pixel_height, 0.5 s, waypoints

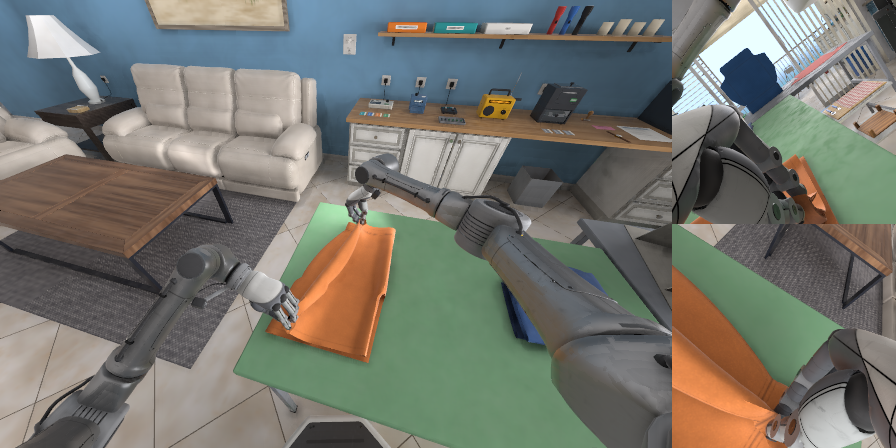R 94 573 625, 25 96 -11, -88 27 38, 0, tips 18 47 134, 18 62 135, 5 57 136, -11 54 132. L -120 558 241, 40 90 -15, -84 43 32, 0, tips 17 -40 135, 27 -55 136, 7 -55 137, -11 -51 132. Base. Camera 636, 0 69 73, 100 0 0

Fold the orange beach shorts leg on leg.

R360220062500500499500t504536480i503480491m501489494r500500500 L286320075499501499500t505460480i492523488m498515491r500500500 B500500500
